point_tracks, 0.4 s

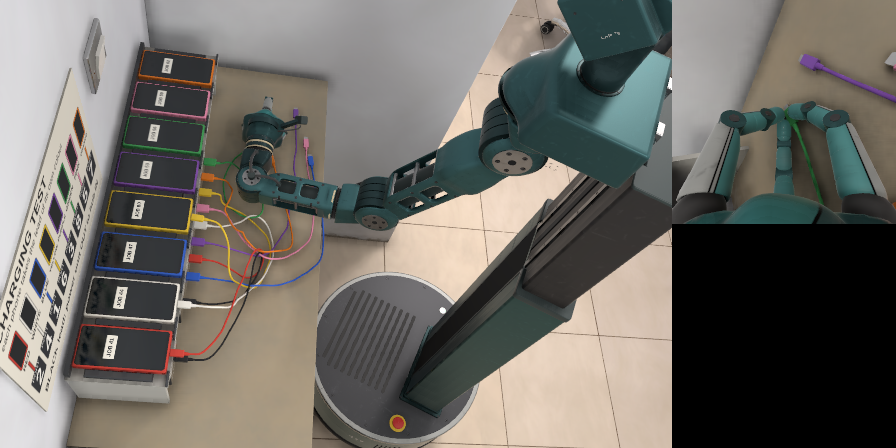R -160 -254 1499, -1 -48 88, -19 86 47, 8, tips 0 -8 149, 12 7 151, -12 7 151. Base. Camera 1228, 17 -47 -87
0: (261.6, 132.1, 1.394)
1: (267.2, 108.1, 1.493)
2: (265.5, 119.3, 1.506)
3: (0.000, -0.008, 0.149)
4: (0.012, 0.007, 0.151)
5: (-0.012, 0.007, 0.151)
base: (0.000, 0.000, 0.000)

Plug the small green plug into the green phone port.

0: (262.8, 125.4, 1.374)
1: (268.1, 103.1, 1.474)
2: (266.9, 111.3, 1.484)
3: (0.000, -0.009, 0.149)
4: (0.005, 0.003, 0.147)
5: (-0.004, 0.003, 0.147)
